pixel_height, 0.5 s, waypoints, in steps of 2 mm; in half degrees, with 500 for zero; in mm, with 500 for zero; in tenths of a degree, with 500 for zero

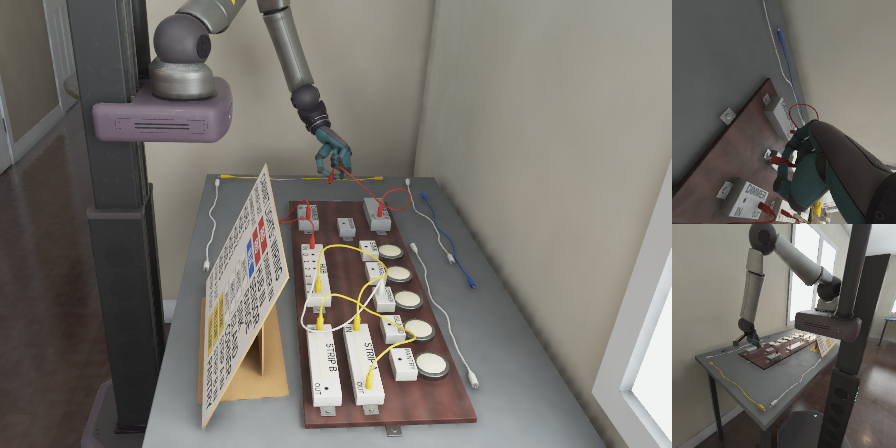R 24 608 1440, -14 76 -63, 99 14 -5, 1, tips 18 35 106, 19 56 108, 7 45 63, -10 43 56, -22 42 51. Base. Camera 1510, 3 46 89, 100 -6 0

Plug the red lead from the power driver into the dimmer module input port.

R307195437462482476499t501507497i501494496m500500500r500500500l500500500 B500500500
